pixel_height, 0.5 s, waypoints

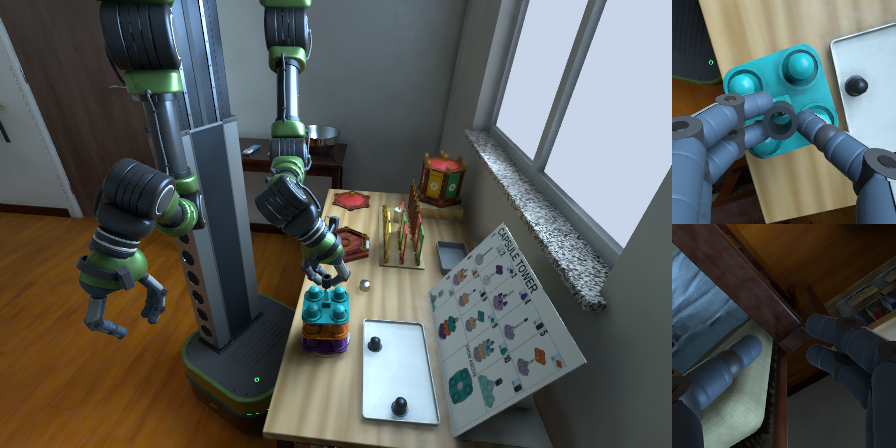R -331 460 414, -1 100 0, 61 0 79, 30, tips 0 -24 145, 12 23 147, -12 23 147. L -6 518 602, 10 95 29, 91 3 -42, 15, tips 0 16 146, 12 -16 147, -12 -17 147. Base. Camera 722, 1 53 85, 100 -3 0

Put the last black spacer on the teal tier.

R134321261500500500501t500500500i500501500m500500500 L326287174498500502486t500495499i500503499m500506498 B500500500
